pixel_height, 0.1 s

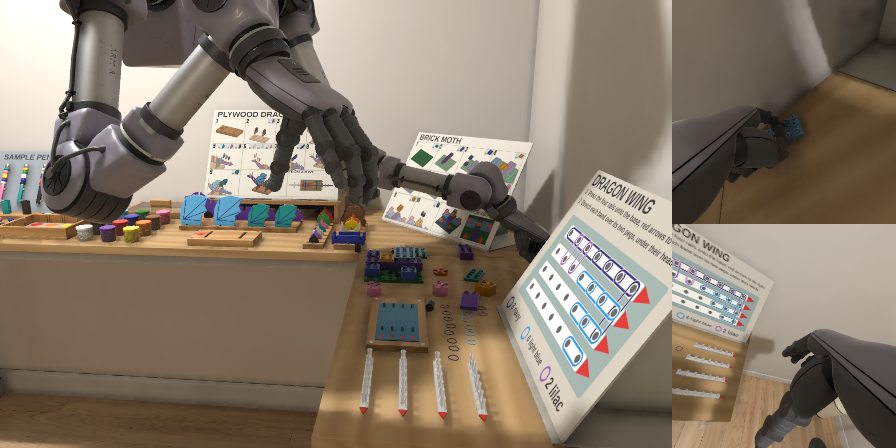R -19 107 593, 0 100 0, 88 0 -48, 96, tips 15 -12 123, 26 105 124, 5 106 125, -16 106 122, -40 102 103. L 417 398 1139, 2 100 0, -99 2 15, 0, tips 32 -78 94, 27 -112 120, 5 -40 64, -11 -37 58, -27 -36 54. Base. Camera 414, 0 25 97, 100 1 0

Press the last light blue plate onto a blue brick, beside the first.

R318184308t500500500i500500500m500500500r500500500 L520270014500500501500t500500500i500503500m500500500r500500501l500500500 B500500500
